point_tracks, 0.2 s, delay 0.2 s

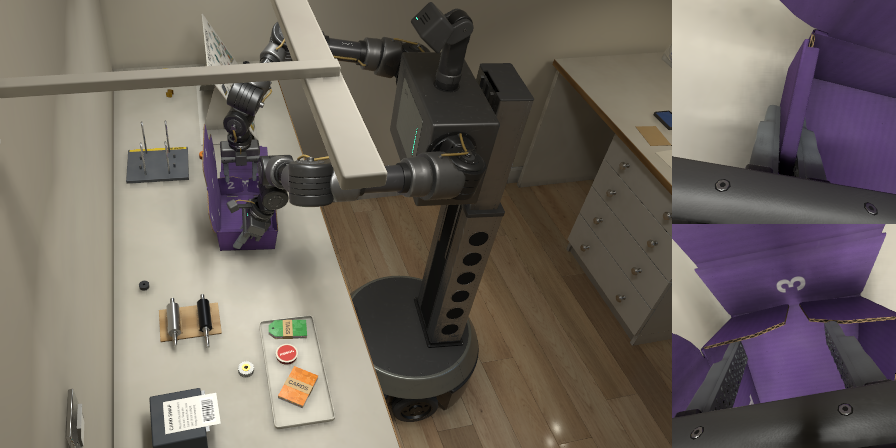R -286 -142 1946, -8 72 69, 98 -7 19, 70. L -276 51 1821, -53 65 54, -14 -69 71, 9. Base. Camera 1341, 7 -72 -69
0: (238.9, 143.7, 1.863)
1: (224.7, 176.5, 1.938)
2: (254.7, 174.9, 1.954)
10: (256.8, 212.8, 1.756)
11: (236.8, 237.4, 1.831)
12: (237.1, 244.7, 1.811)
base: (0.000, 0.000, 0.000)

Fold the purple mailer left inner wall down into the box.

0: (238.9, 144.0, 1.864)
1: (224.6, 176.9, 1.939)
2: (254.7, 175.2, 1.955)
10: (256.9, 217.7, 1.771)
11: (236.9, 242.2, 1.845)
12: (237.3, 249.5, 1.824)
